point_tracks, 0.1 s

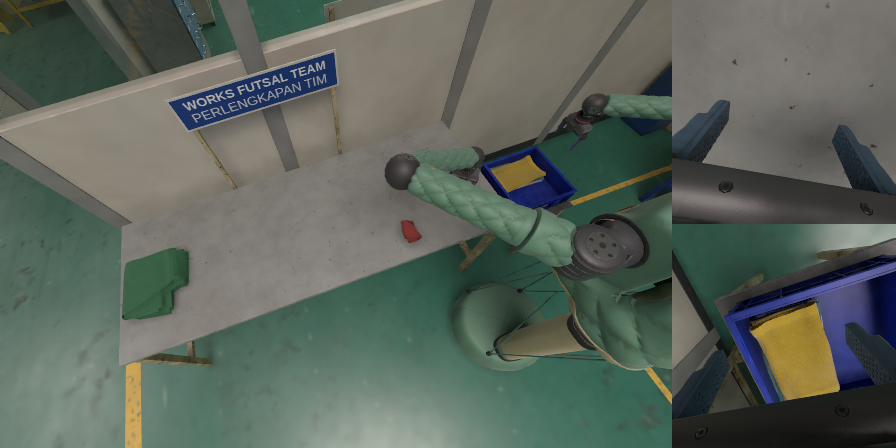R 1145 -424 1454, 9 47 88, 25 85 -47, 110. L 612 -194 1442, 9 45 89, -91 -32 26, 98. Base. Camera 2160, -9 -46 -88
0: (580.5, 119.2, 1.348)
1: (556.8, 128.9, 1.484)
2: (573.0, 147.4, 1.423)
10: (466.1, 168.6, 1.336)
11: (446.7, 180.3, 1.457)
12: (471.1, 187.1, 1.426)
base: (0.000, 0.000, 0.000)

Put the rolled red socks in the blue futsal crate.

0: (584.8, 118.5, 1.341)
1: (560.8, 128.1, 1.477)
2: (576.8, 146.9, 1.416)
10: (458.2, 173.7, 1.327)
11: (438.9, 186.3, 1.445)
12: (463.8, 191.0, 1.420)
